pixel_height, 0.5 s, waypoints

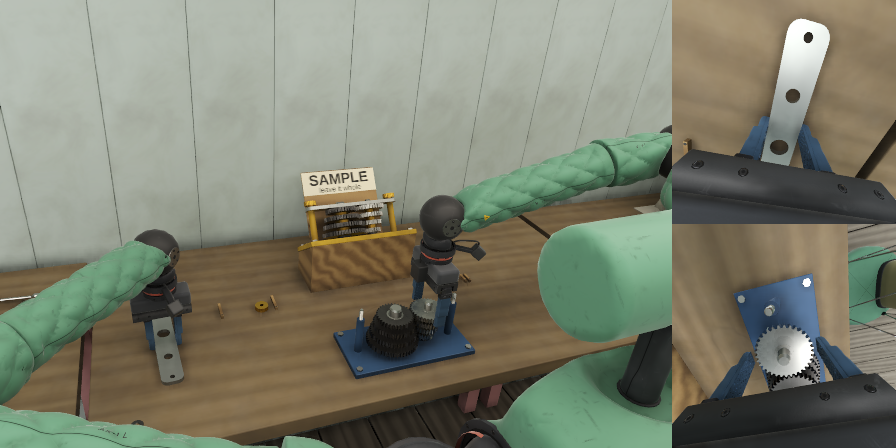R 230 676 933, 0 100 0, 33 0 -94, 86. L -307 754 885, 0 100 0, -93 0 -38, 41. Base. Camera 768, 3 47 88, 100 -6 0

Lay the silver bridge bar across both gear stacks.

R432284140500494500500 L173322057500493500460 B500500500
